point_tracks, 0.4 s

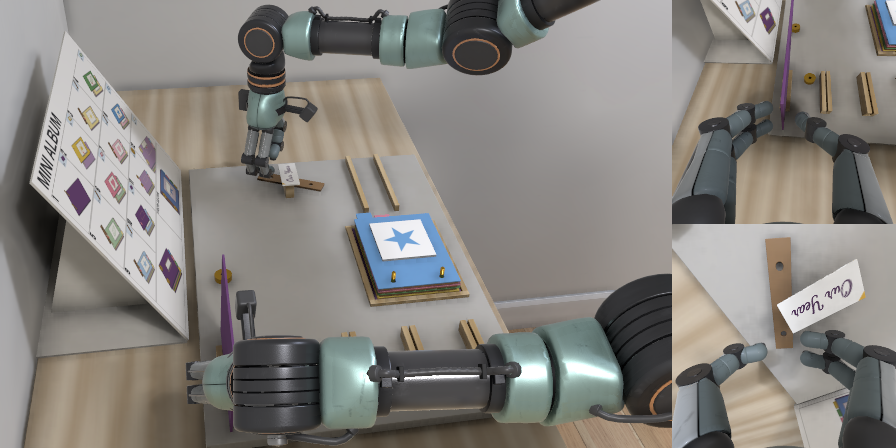R -113 -96 1344, -3 81 59, -27 56 -78, 32, tips 0 -25 129, 12 24 131, -12 24 131. L -106 164 854, -25 16 95, 96 -3 26, 24, tips 0 21 145, 12 -20 147, -12 -20 147. Base. Camera 1554, 3 -81 -59
0: (266.0, 101.0, 1.273)
1: (272.5, 157.7, 1.364)
2: (261.9, 173.3, 1.323)
3: (0.000, -0.025, 0.129)
4: (0.012, 0.024, 0.131)
5: (-0.012, 0.024, 0.131)
10: (253.2, 379.8, 0.740)
11: (255.9, 375.5, 0.860)
12: (214.9, 378.7, 0.848)
13: (0.000, 0.021, 0.145)
14: (0.012, -0.020, 0.147)
15: (-0.012, -0.020, 0.147)
base: (0.000, 0.000, 0.000)

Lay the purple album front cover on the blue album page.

0: (265.3, 115.0, 1.287)
1: (271.7, 170.2, 1.378)
2: (261.2, 186.1, 1.337)
4: (0.012, 0.023, 0.131)
10: (249.5, 379.0, 0.774)
11: (251.3, 375.6, 0.894)
12: (211.7, 378.1, 0.882)
